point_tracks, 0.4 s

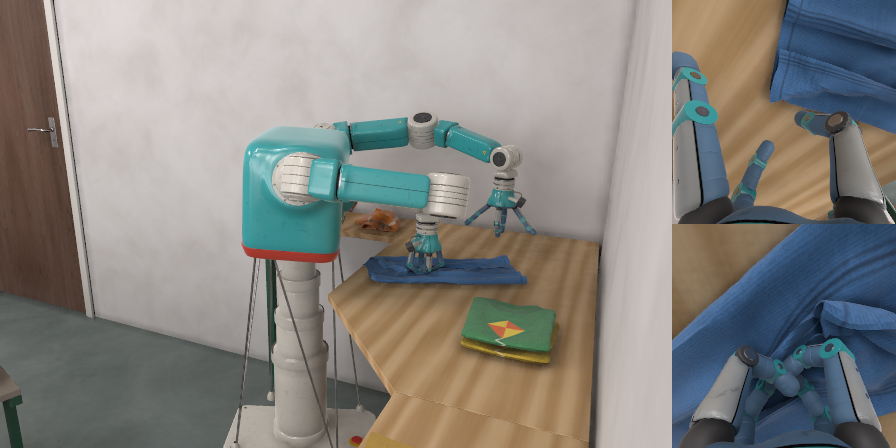R 247 144 1536, 0 96 27, -11 -27 96, 0, tips 0 7 92, 5 0 102, 0 8 104, -5 0 103. L 476 20 1604, 0 96 28, -47 25 -85, 34, tips 0 24 123, 93 0 111, 0 -24 124, -96 0 109. Base. Camera 564, 0 -96 -28
0: (425.7, 233.3, 1.503)
1: (424.7, 275.8, 1.527)
2: (422.8, 273.3, 1.546)
3: (0.000, 0.007, 0.092)
4: (0.005, 0.000, 0.102)
5: (0.000, 0.008, 0.104)
6: (-0.005, 0.000, 0.103)
10: (502.4, 189.6, 1.570)
11: (496.6, 232.3, 1.581)
12: (500.8, 227.5, 1.627)
13: (0.000, 0.024, 0.123)
14: (0.093, 0.000, 0.111)
15: (0.000, -0.024, 0.124)
16: (-0.096, 0.000, 0.109)
base: (0.000, 0.000, 0.000)

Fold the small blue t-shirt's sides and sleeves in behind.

0: (425.7, 233.2, 1.503)
1: (424.9, 276.0, 1.524)
2: (422.6, 272.9, 1.547)
3: (0.000, -0.003, 0.114)
4: (0.020, 0.000, 0.017)
5: (0.000, 0.021, 0.017)
6: (-0.023, 0.000, 0.017)
10: (502.4, 189.5, 1.571)
11: (496.6, 232.2, 1.581)
12: (500.7, 227.4, 1.627)
14: (0.096, 0.000, 0.108)
15: (0.000, -0.024, 0.123)
